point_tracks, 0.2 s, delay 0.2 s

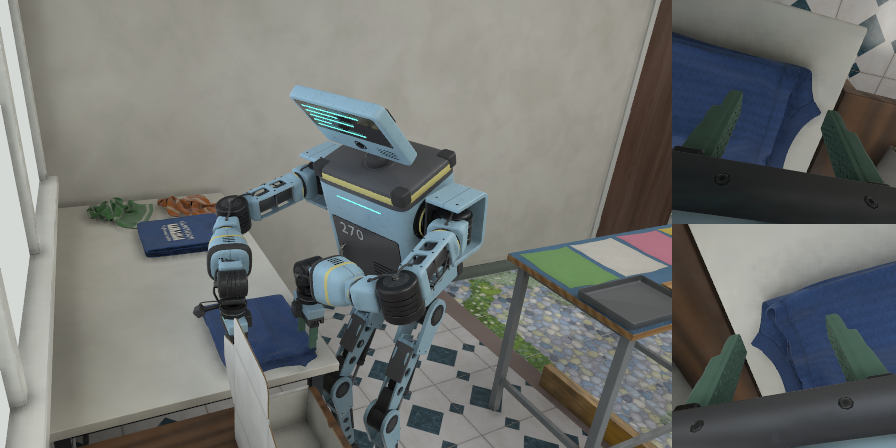R -270 336 1429, -6 90 42, -40 -41 82, 70. L -81 311 1510, -7 90 43, 42 42 -81, 70. Base. Camera 1769, 6 -91 -40
0: (232.3, 312.2, 1.378)
1: (237.4, 360.6, 1.392)
2: (229.0, 340.1, 1.466)
10: (308.0, 298.2, 1.458)
11: (312.2, 343.8, 1.474)
12: (300.2, 325.1, 1.546)
base: (0.000, 0.000, 0.000)

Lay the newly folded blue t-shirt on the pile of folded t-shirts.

0: (235.9, 323.7, 1.379)
1: (239.6, 370.2, 1.404)
2: (231.2, 346.8, 1.473)
10: (311.6, 308.9, 1.458)
11: (313.7, 352.9, 1.484)
12: (301.9, 331.6, 1.552)
